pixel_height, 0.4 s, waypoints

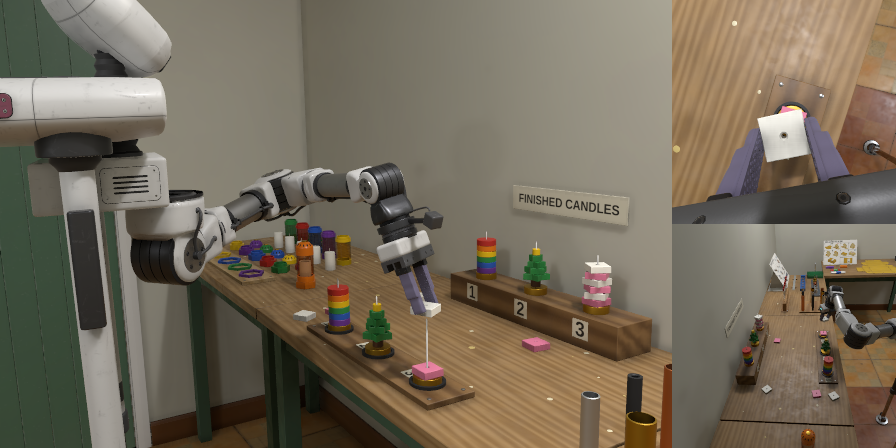R 144 325 1066, 31 93 -20, -55 0 -83, 39. Base. Camera 483, -1 17 99, 100 3 0

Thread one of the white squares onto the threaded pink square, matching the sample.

R424313140500500500494 B500500500
